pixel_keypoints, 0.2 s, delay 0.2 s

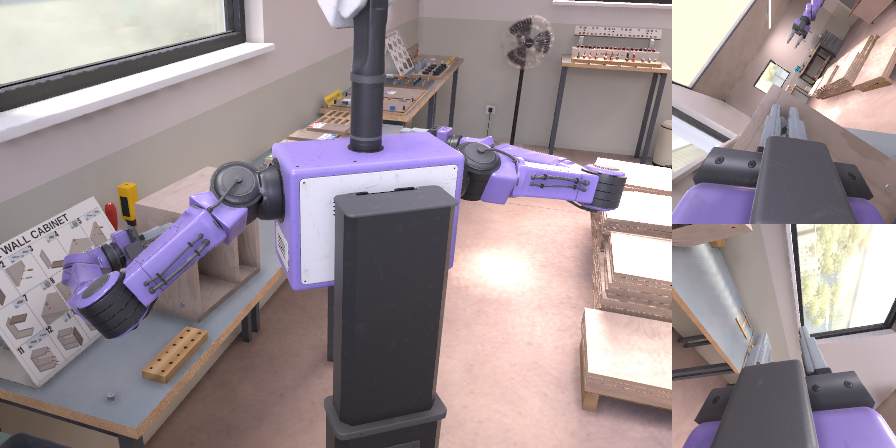R 189 -227 1624, -89 -19 41, 0 -91 -42, 42. L -387 17 1387, 79 -41 46, 33 91 25, 13. Base. Camera 1663, 1 -91 -42

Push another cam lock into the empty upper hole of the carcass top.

R610384501567391501568358501 L284542499334515499332504501 B500500500
